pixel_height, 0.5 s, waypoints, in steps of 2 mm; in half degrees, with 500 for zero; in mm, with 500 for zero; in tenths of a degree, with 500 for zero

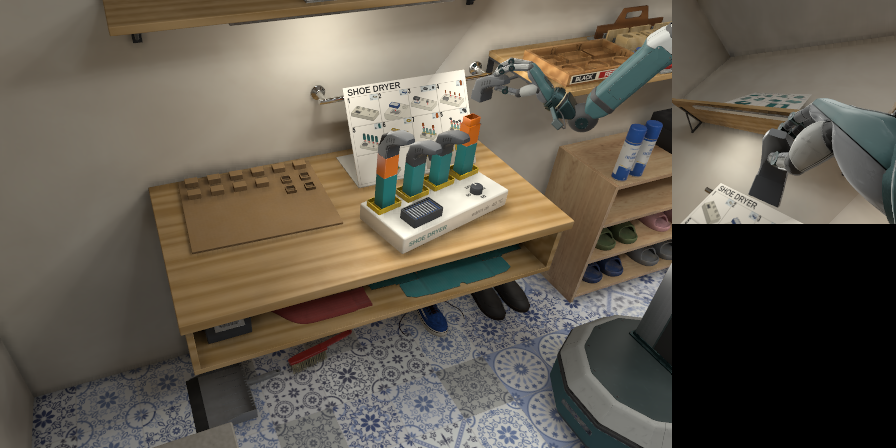R 438 585 1359, -93 21 29, -15 -96 23, 20, tips 16 29 124, 25 64 125, 6 65 125. Base. Camera 1751, 1 62 78, 100 -1 0

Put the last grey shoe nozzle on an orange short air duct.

R491094564499497500485t503530488i496484495m500485494 B500500500
